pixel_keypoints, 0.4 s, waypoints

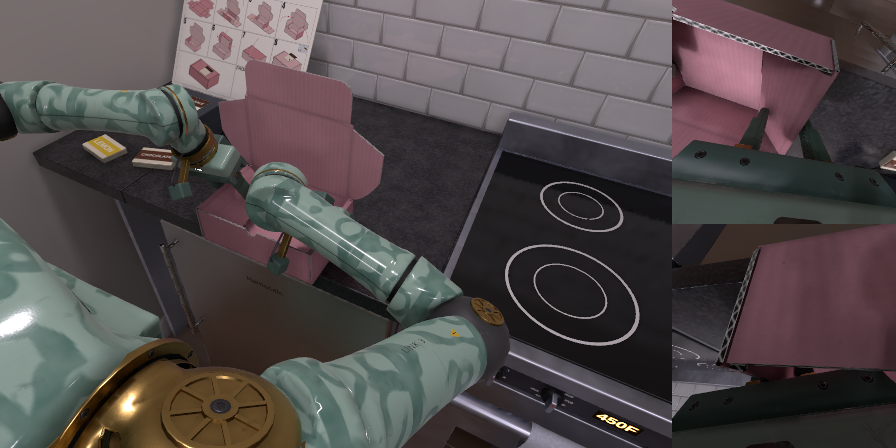R 4 22 735, 39 27 88, -88 -16 45, 20. L -186 -60 775, 28 47 84, -89 -20 41, 43. Base. Camera 548, 3 -73 -68

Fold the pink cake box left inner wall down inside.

R471490510511523509494518506 L378430514389446522412465546 B500500500
